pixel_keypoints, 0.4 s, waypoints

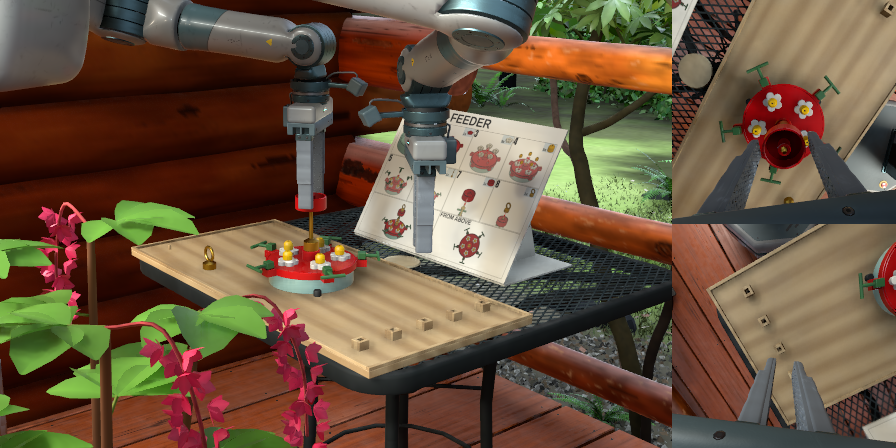R 131 26 1442, 0 96 27, -3 -27 96, 22. L -43 -47 1649, 0 96 26, -23 26 -94, 63. Camera 1292, 0 -96 -27

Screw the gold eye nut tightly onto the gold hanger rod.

R587409500 L474350499467461497480444500
